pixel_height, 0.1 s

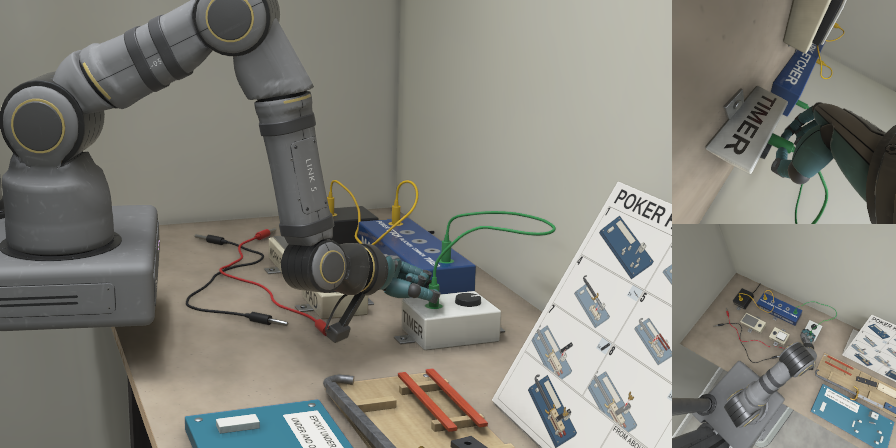R 143 497 1413, 92 38 4, -2 -6 100, 4, tips 11 27 90, 15 49 92, 5 38 53. Base. Camera 558, 0 27 96, 100 -1 0

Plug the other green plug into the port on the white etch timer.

R430284073500500500502t500498500i500502499m500500500 B500500500
